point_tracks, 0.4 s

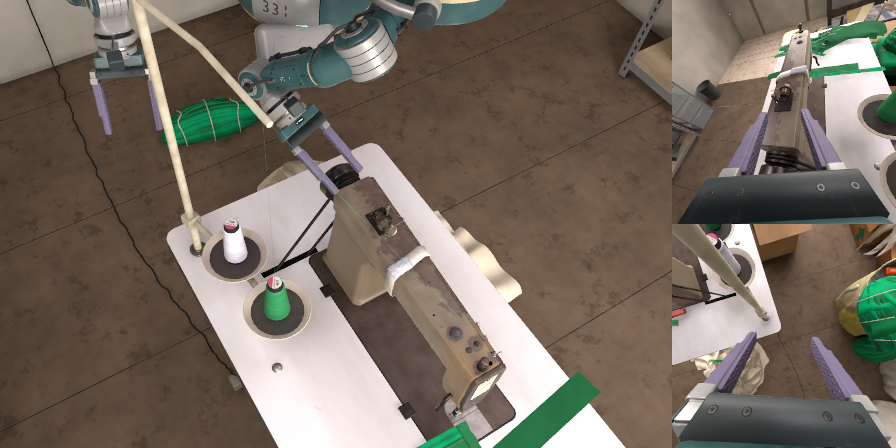R -373 -182 1245, 2 83 56, -99 10 -11, 80. L 15 -85 1220, 65 74 15, -71 67 -20, 49. Camera 1268, 4 -56 -83
0: (119.4, 61.2, 1.178)
1: (160.1, 121.5, 1.251)
2: (104.6, 126.2, 1.239)
10: (299.4, 125.1, 1.201)
11: (329.7, 188.6, 1.213)
12: (357.0, 163.4, 1.227)

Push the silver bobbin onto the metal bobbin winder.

0: (119.5, 61.2, 1.178)
1: (160.2, 121.6, 1.251)
2: (104.7, 126.2, 1.239)
10: (298.7, 124.3, 1.201)
11: (328.8, 188.0, 1.213)
12: (356.6, 162.4, 1.227)
